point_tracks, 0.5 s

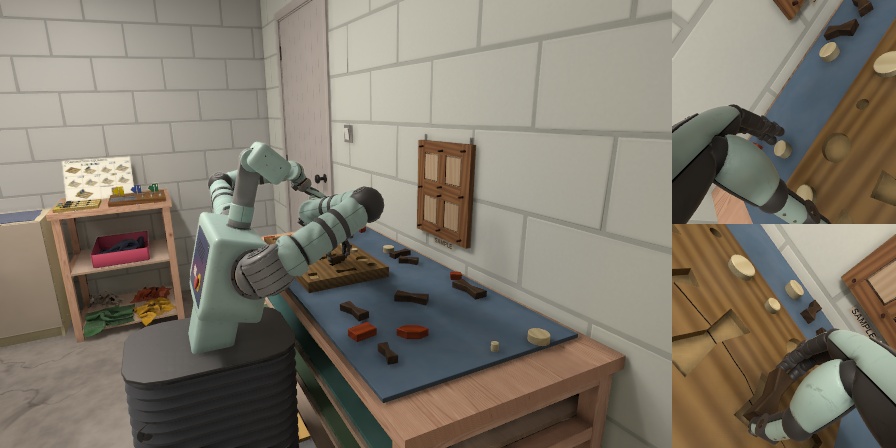R 5 109 1459, 3 96 27, 81 -18 56, 46, tips 13 9 105, 18 67 105, 3 67 105. L -71 -45 1763, 3 97 26, -99 7 -13, 81, tips 13 10 103, 18 -89 104, 3 -90 105. Base. Camera 568, -3 -96 -27
0: (335.3, 221.1, 1.428)
1: (328.5, 257.2, 1.441)
2: (344.0, 252.9, 1.478)
3: (0.013, 0.009, 0.105)
4: (0.018, 0.067, 0.105)
5: (0.003, 0.067, 0.105)
10: (316.7, 183.4, 1.732)
11: (305.7, 212.9, 1.756)
12: (330.0, 211.4, 1.770)
13: (0.013, 0.010, 0.103)
14: (0.018, -0.089, 0.104)
15: (0.003, -0.090, 0.105)
base: (0.000, 0.000, 0.000)

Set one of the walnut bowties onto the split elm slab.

0: (335.1, 223.0, 1.432)
1: (329.7, 258.4, 1.449)
2: (341.7, 255.2, 1.478)
3: (0.014, 0.030, 0.102)
4: (0.017, 0.057, 0.103)
5: (0.003, 0.059, 0.103)
10: (316.7, 183.4, 1.732)
11: (305.7, 213.0, 1.757)
12: (330.0, 211.5, 1.770)
